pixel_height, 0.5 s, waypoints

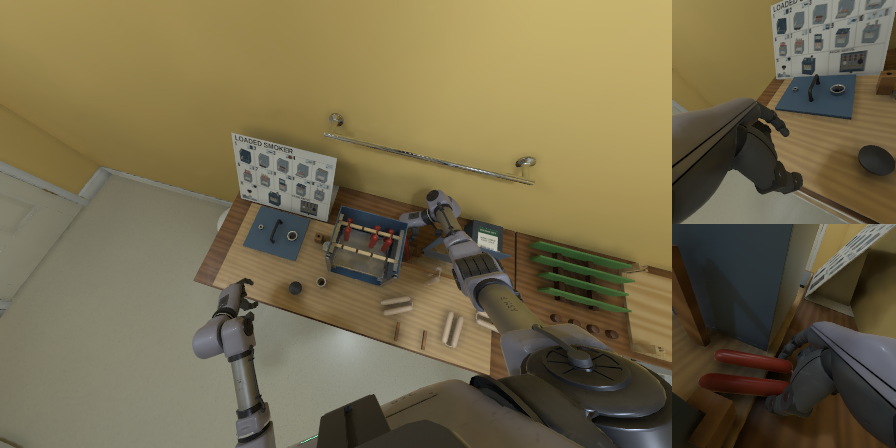R 279 909 293, -7 94 -34, -96 3 29, 34, tips 15 12 124, 23 79 125, 5 43 68, -11 41 61, -27 39 55. L -291 809 56, 25 96 11, 45 -1 -89, 36, tips 15 -11 124, 24 -81 126, 5 -43 74, -11 -40 66, -27 -38 59. Base. Camera 935, 0 93 36, 100 0 0

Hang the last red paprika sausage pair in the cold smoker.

R403211102562506508485t501504500i500496500m500500500r500500501l500499500 L251293126500500500499t500501500i500500500m500500499r500500499l500500500 B500500500
